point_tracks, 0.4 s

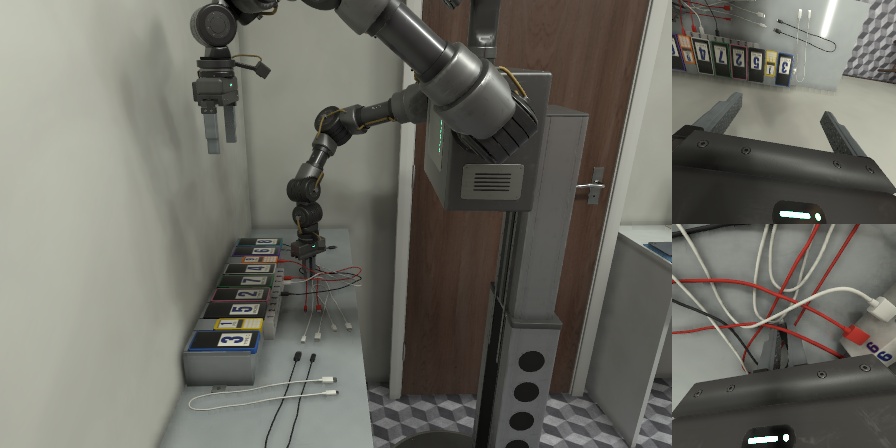R -88 165 1544, 1 94 34, -72 24 -65, 11. L -220 -161 919, 0 94 34, -6 34 -94, 110. Base. Camera 1502, 0 -94 -34
0: (307.3, 239.3, 1.503)
1: (311.8, 271.8, 1.554)
2: (304.6, 274.7, 1.534)
10: (216.5, 76.4, 0.878)
11: (212.0, 147.1, 0.858)
12: (230.8, 135.2, 0.980)
base: (0.000, 0.000, 0.000)

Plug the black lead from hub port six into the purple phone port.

0: (304.7, 226.7, 1.497)
1: (308.5, 260.6, 1.541)
2: (302.8, 261.6, 1.534)
10: (216.4, 76.4, 0.878)
11: (212.0, 147.0, 0.858)
12: (230.8, 135.1, 0.980)
